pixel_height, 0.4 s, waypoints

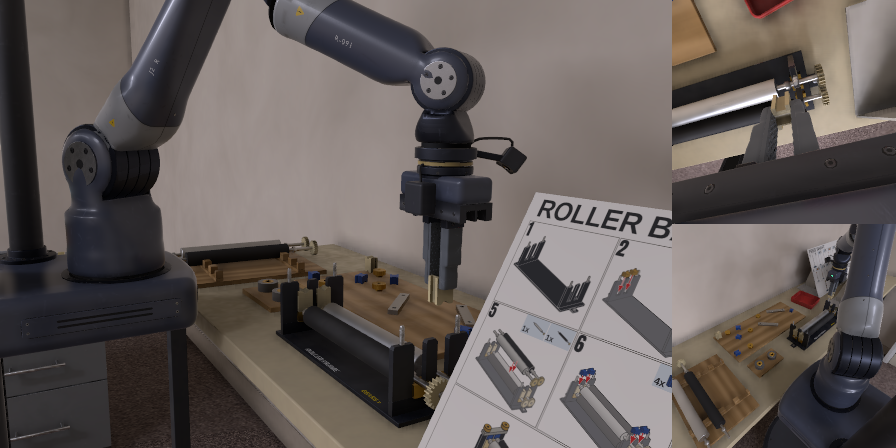R 124 182 694, 0 100 0, 49 1 -87, 16. Base. Camera 337, 0 17 99, 100 0 0

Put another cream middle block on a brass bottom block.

R442302129500500500492 B500500500
